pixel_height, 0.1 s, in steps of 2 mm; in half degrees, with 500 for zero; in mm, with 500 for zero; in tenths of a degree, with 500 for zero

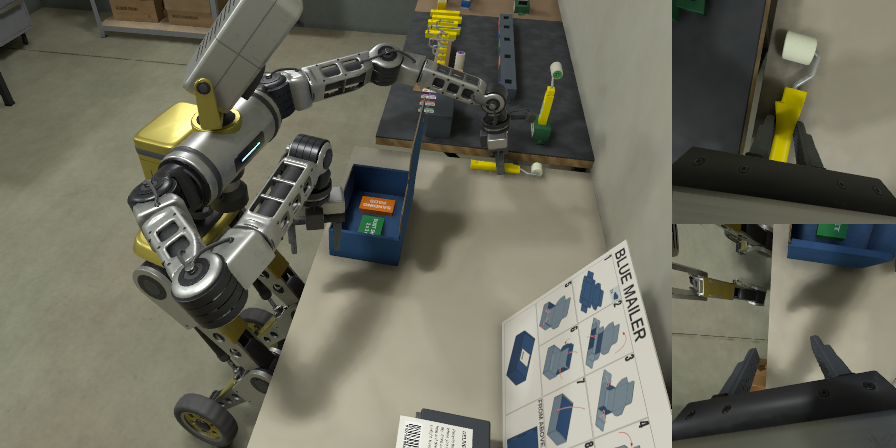R -48 717 747, 0 100 0, 99 0 11, 72. L 443 863 1204, 25 97 -6, -23 0 -97, 27. Base. Camera 1658, -1 66 75, 100 1 0

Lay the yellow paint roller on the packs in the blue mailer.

L500165397500500500490 B500500500
